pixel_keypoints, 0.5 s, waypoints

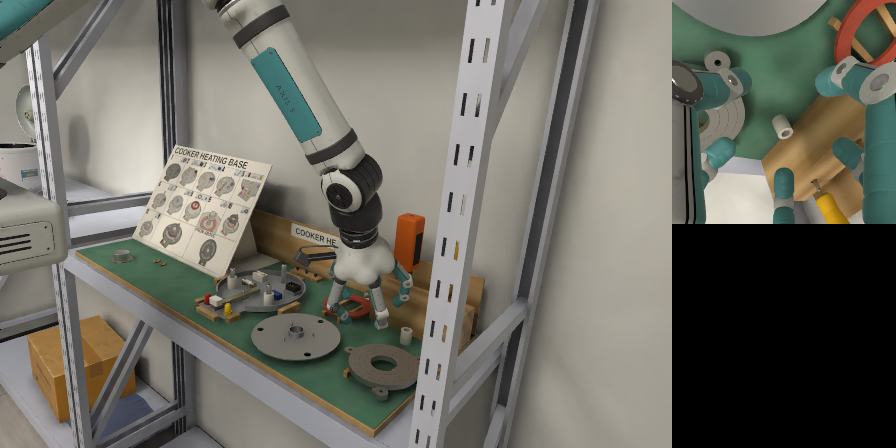R 58 138 780, 14 79 60, 80 -44 39, 82, tips 0 -49 147, 46 -15 147, 29 39 147, -29 39 147, -46 -15 147. Base. Camera 451, 6 -96 -28

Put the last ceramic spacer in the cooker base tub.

R563572526540661542598612524t500488500i512496500m508511500r492511500l488496500 B500500500
